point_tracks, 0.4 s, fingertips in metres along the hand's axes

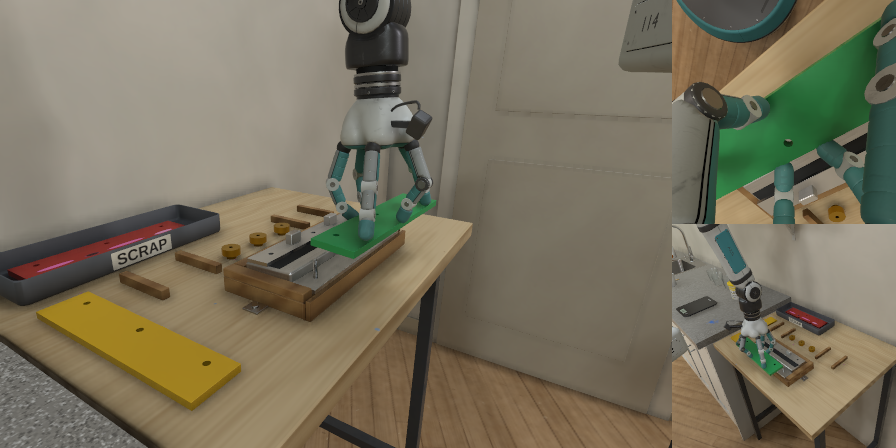R 61 -18 545, 6 96 29, -84 -11 54, 55, tips 0 -32 146, 100 -33 140, 22 30 146, -22 30 146, -89 -29 145. Base. Camera 258, 3 -95 -32
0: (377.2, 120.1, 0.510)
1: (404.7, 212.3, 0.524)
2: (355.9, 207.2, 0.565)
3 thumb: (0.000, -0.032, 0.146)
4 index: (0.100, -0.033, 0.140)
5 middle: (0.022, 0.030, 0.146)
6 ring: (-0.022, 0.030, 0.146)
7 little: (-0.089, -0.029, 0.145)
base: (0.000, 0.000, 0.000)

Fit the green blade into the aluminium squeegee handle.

0: (375.5, 137.9, 0.510)
1: (400.2, 228.6, 0.526)
2: (360.2, 225.1, 0.557)
3 thumb: (0.000, -0.011, 0.135)
4 index: (0.100, -0.032, 0.140)
5 middle: (0.017, 0.015, 0.140)
6 ring: (-0.018, 0.016, 0.141)
7 little: (-0.090, -0.029, 0.145)
